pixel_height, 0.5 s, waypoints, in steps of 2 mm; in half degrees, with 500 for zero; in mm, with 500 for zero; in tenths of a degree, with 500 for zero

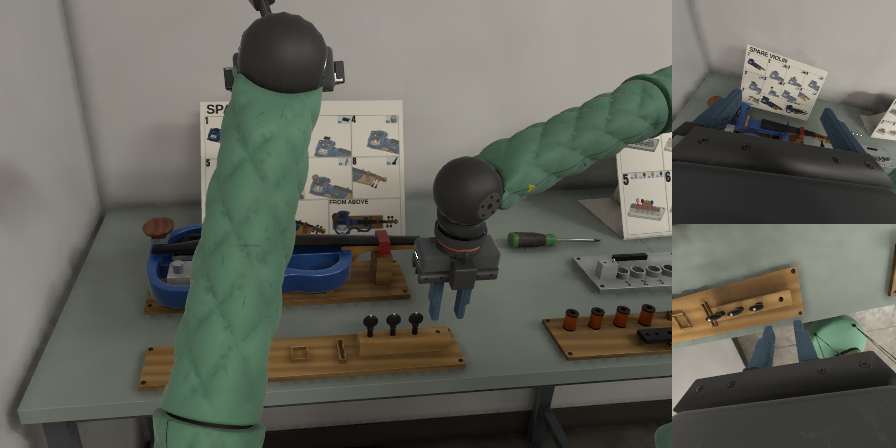R 171 545 747, -1 99 13, 99 0 12, 27. L -63 220 798, -7 36 93, 99 -6 9, 110. Base. Camera 1503, 1 47 88, 100 -1 0

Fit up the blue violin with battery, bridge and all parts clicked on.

R417287481458500496500 L284080641 B500500500
